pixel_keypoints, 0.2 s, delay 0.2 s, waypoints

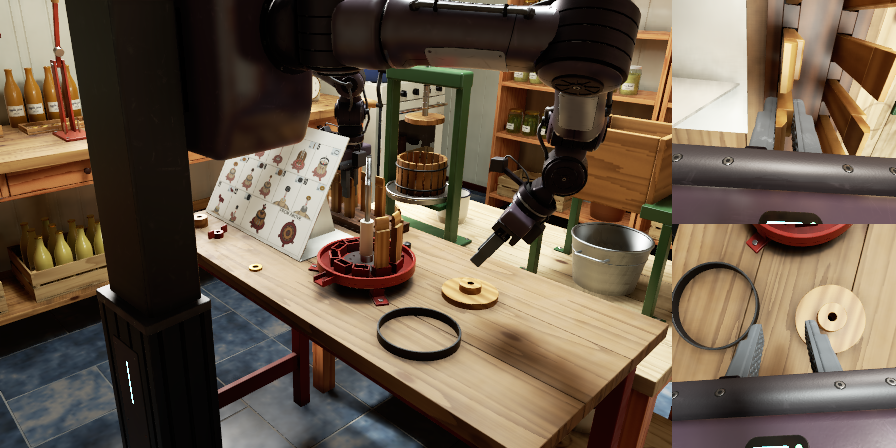R 265 54 1024, -50 67 56, 48 -32 82, 39. L 35 -84 1462, 0 92 38, 74 -26 62, 13. Base. Camera 564, 1 -93 -38

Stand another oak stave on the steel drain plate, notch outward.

R689475500640552500648534500 L513380499516446496510449501 B500500500
